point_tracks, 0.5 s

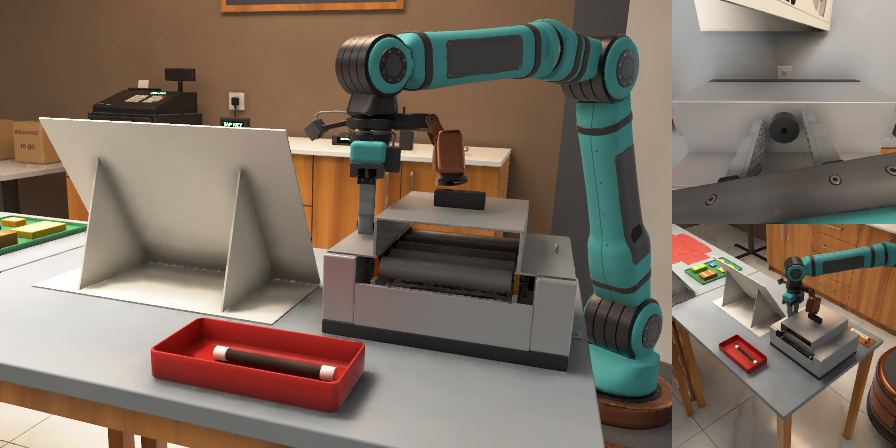R 45 -2 892, -3 98 21, 10 -20 97, 39. Camera 296, 3 -98 -21
0: (368.9, 139.6, 0.867)
1: (364.2, 225.6, 0.864)
2: (366.4, 217.6, 0.921)

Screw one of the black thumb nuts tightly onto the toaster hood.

0: (368.3, 139.9, 0.867)
1: (366.2, 223.2, 0.882)
2: (364.6, 220.3, 0.902)
